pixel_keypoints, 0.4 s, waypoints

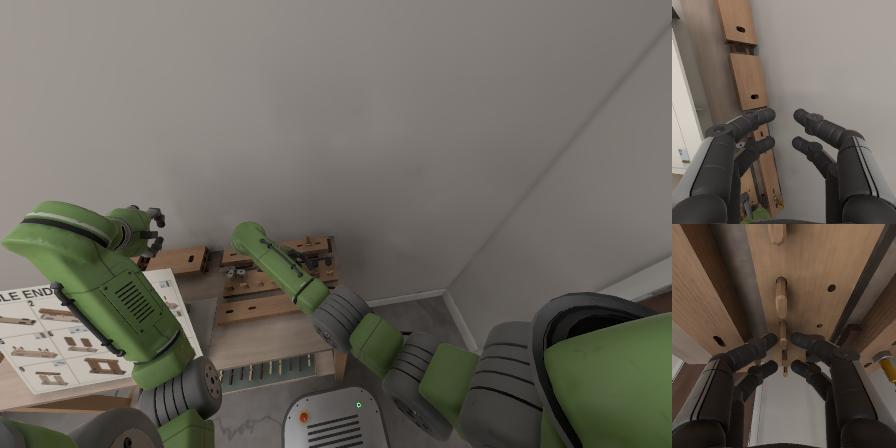R -102 167 752, 49 51 70, -16 -74 65, 14, tips 18 -14 147, 18 15 147, -18 16 146, -18 -16 146. L -435 18 524, -35 1 94, 7 -100 3, 19, tips 19 18 146, 18 -18 146, -18 -18 146, -18 18 146. Base. Camera 1587, 0 -66 -75

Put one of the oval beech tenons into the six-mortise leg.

R445551500469577506469569494t500507500i500493500m500495500r500505500 L287512499i500500500m500500500r500500500 B500500500
